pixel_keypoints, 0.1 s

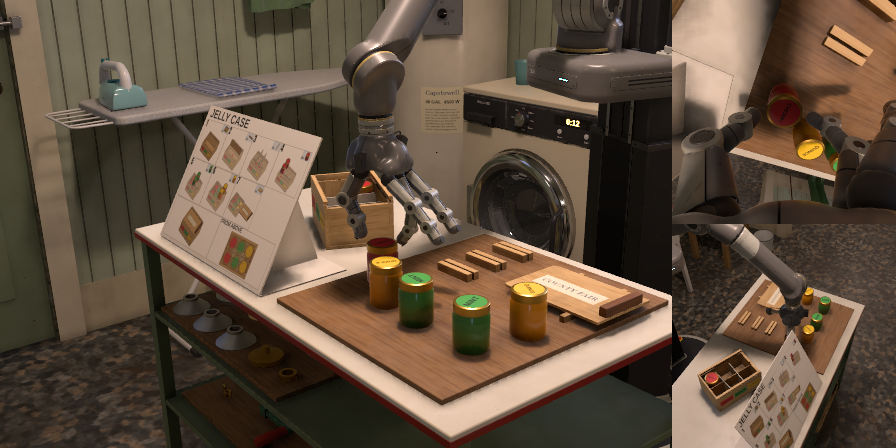R 80 11 1480, 6 95 31, 83 12 -54, 61, tips 0 -43 176, 30 124 157, 0 42 178, -30 124 157. Base. Camera 610, -4 -94 -33

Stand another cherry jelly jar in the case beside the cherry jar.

R541419502524512503566522501t500499500i500500500m500501500r500500500 B500500500
